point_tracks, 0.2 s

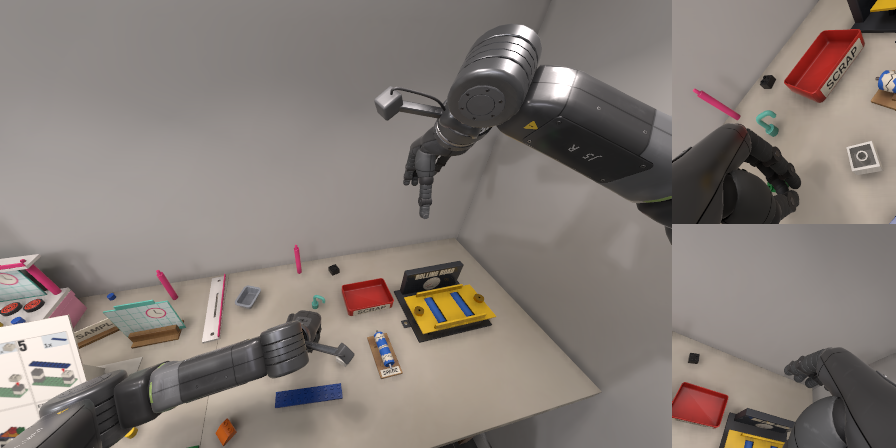R 150 -56 449, 0 80 60, 4 -60 80, 96, tips 15 -12 123, 21 106 124, 4 106 125, -13 107 122, -28 104 102. L -61 300 600, -3 79 61, -15 60 -79, 0, tips 15 -40 124, 24 -53 125, 7 -54 125, -10 -40 61, -21 -40 55. Base. Camera 1483, 0 -80 -60
0: (430.7, 126.1, 0.377)
1: (423.6, 210.3, 0.403)
2: (409.0, 179.0, 0.496)
3: (0.015, -0.012, 0.123)
4: (0.021, 0.106, 0.124)
5: (0.004, 0.106, 0.125)
6: (-0.013, 0.107, 0.122)
7: (-0.028, 0.104, 0.102)
10: (308.7, 316.3, 0.527)
11: (309.5, 347.2, 0.592)
12: (311.3, 339.3, 0.608)
13: (0.015, -0.040, 0.124)
14: (0.024, -0.053, 0.125)
15: (0.007, -0.054, 0.125)
16: (-0.010, -0.040, 0.061)
17: (-0.021, -0.040, 0.055)
base: (0.000, 0.000, 0.000)

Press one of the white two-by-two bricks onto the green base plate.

0: (430.5, 126.1, 0.377)
1: (423.5, 210.3, 0.403)
2: (408.9, 179.0, 0.496)
10: (325.3, 315.7, 0.519)
11: (316.3, 354.2, 0.570)
12: (323.3, 330.1, 0.618)
13: (0.015, -0.016, 0.125)
14: (0.024, -0.074, 0.126)
15: (0.006, -0.075, 0.125)
16: (-0.010, -0.040, 0.063)
17: (-0.021, -0.040, 0.058)
